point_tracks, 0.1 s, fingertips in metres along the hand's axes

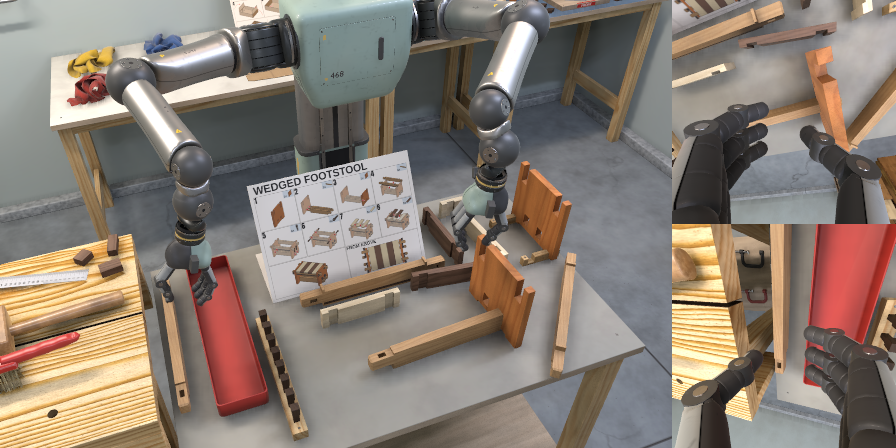R -322 148 1301, -20 83 53, 89 -7 45, 42, tips 0 -31 145, 23 28 147, 0 29 147, -23 29 147. L 302 31 1329, -5 76 65, 100 5 2, 32, tips 0 26 145, 23 -24 146, 0 -24 146, -23 -24 146. Base. Camera 1995, -3 -76 -65
0: (187.8, 247.4, 1.238)
1: (168.7, 294.5, 1.287)
2: (198.1, 291.1, 1.315)
3 thumb: (0.000, -0.031, 0.145)
4 index: (0.023, 0.028, 0.147)
5 middle: (0.000, 0.029, 0.147)
6 ring: (-0.023, 0.029, 0.147)
10: (485.8, 193.5, 1.251)
11: (486.0, 238.0, 1.329)
12: (462.0, 236.7, 1.328)
13 thumb: (0.000, 0.026, 0.145)
14 index: (0.023, -0.024, 0.146)
15 middle: (0.000, -0.024, 0.146)
16 ring: (-0.023, -0.024, 0.146)
base: (0.000, 0.000, 0.000)

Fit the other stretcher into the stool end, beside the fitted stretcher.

0: (170.9, 252.0, 1.240)
1: (150.5, 297.9, 1.289)
2: (180.4, 296.4, 1.314)
4 index: (0.023, 0.029, 0.147)
10: (485.9, 193.6, 1.251)
11: (486.0, 238.0, 1.329)
12: (462.1, 236.7, 1.328)
14 index: (0.023, -0.024, 0.147)
16 ring: (-0.023, -0.023, 0.146)
